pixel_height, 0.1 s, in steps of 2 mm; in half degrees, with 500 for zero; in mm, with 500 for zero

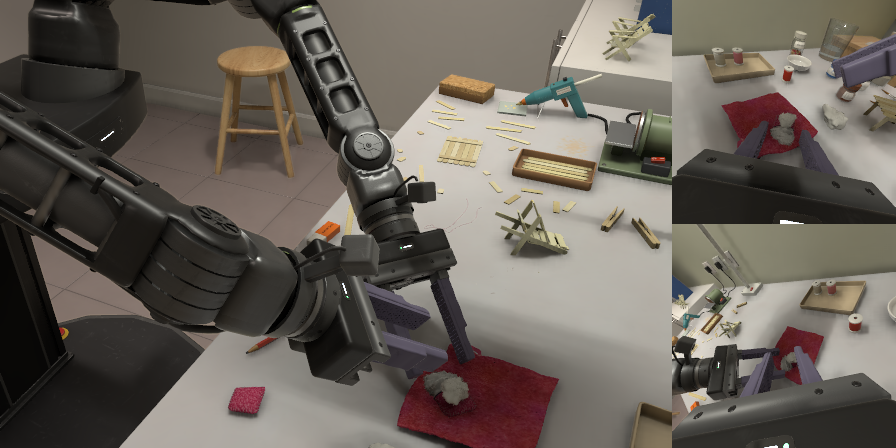R 83 432 460, 70 61 37, 26 26 -93, 36. L 117 528 528, 30 56 -77, -93 0 -37, 54. Camera 1313, 0 55 84, 100 0 0

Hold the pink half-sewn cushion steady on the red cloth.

R421337441500500500500 L431329406500500500500
